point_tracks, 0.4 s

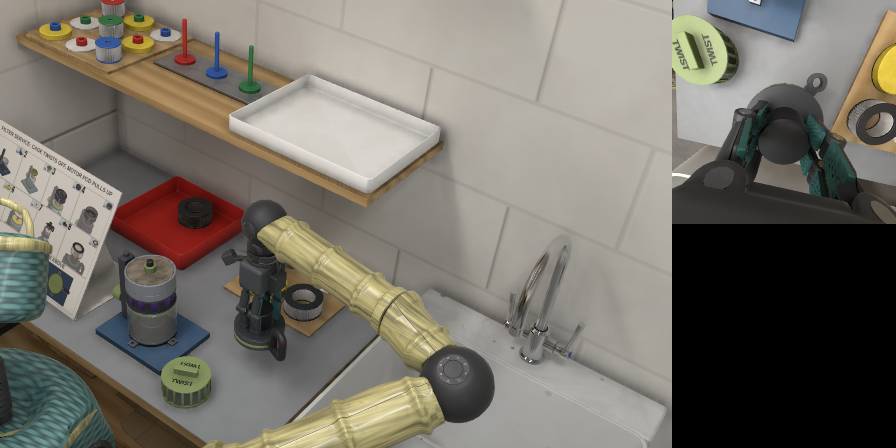R -154 184 1667, -10 81 58, 59 -42 69, 49. Base. Camera 1261, 10 -81 -58
0: (261.6, 268.0, 1.597)
1: (247.6, 322.9, 1.643)
2: (270.1, 305.7, 1.691)
base: (0.000, 0.000, 0.000)

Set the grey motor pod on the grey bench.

0: (286.7, 304.5, 1.609)
1: (272.3, 355.8, 1.659)
2: (293.7, 342.1, 1.697)
